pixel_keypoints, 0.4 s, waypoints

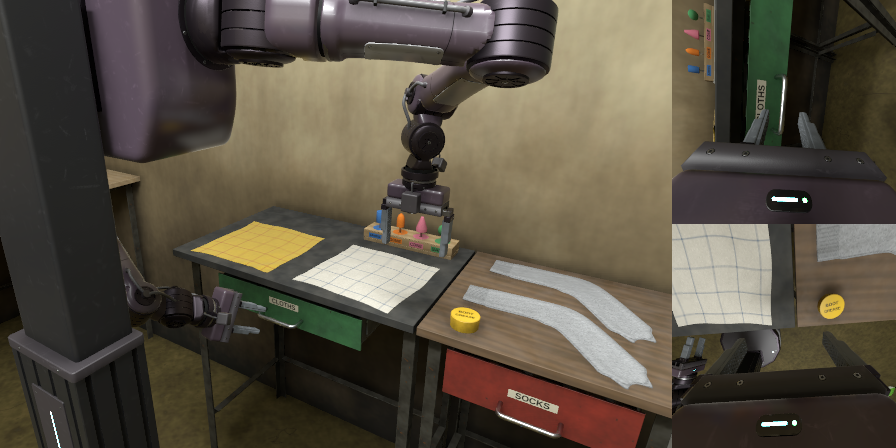R 155 38 939, -2 93 35, 86 20 -48, 110. L -187 224 1112, 69 25 68, -27 96 -9, 42. Base. Camera 1327, 1 -93 -36

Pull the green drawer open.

R581441500 L379632506419661506427622506 B500500500
